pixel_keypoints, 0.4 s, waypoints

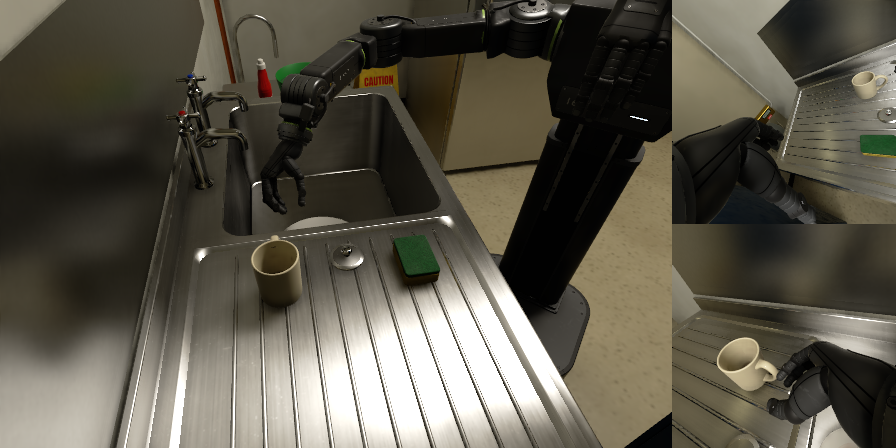R -82 -35 749, 37 93 6, -93 37 5, 24, tips 13 21 104, 18 58 105, 3 58 105, -10 58 102, -23 59 92. L 313 -160 497, 3 72 69, 59 -57 57, 81, tips 13 10 103, 18 -89 104, 3 -90 105, -11 -90 102, -24 -88 86. Camera 882, -3 -72 -69

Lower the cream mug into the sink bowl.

R424415293450520366419527351t500500500i500500500m500500500r499500500l500501500 L803140500764279500745328500
